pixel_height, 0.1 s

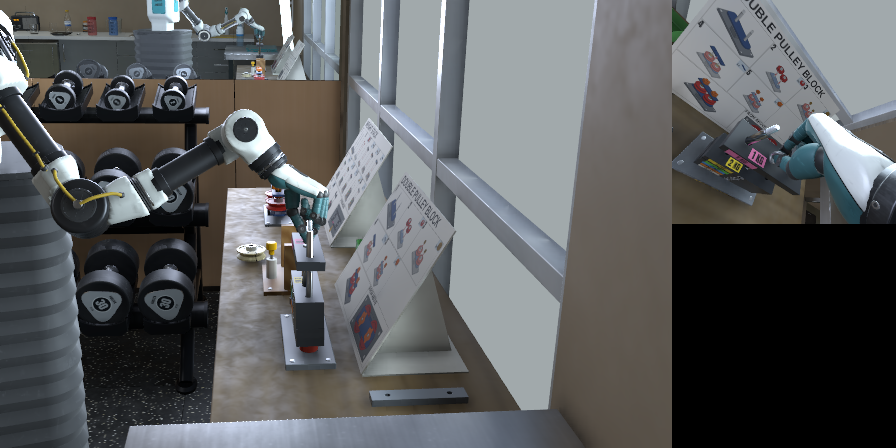R -39 448 1359, 8 98 -18, 99 -6 10, 0, tips 17 43 123, 17 48 123, 7 45 63, -10 43 56, -22 42 51. Base. Camera 661, 1 30 95, 100 -2 0

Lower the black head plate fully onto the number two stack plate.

R309234216500500501501t502528486i505477486m500499501r500500500l501500501
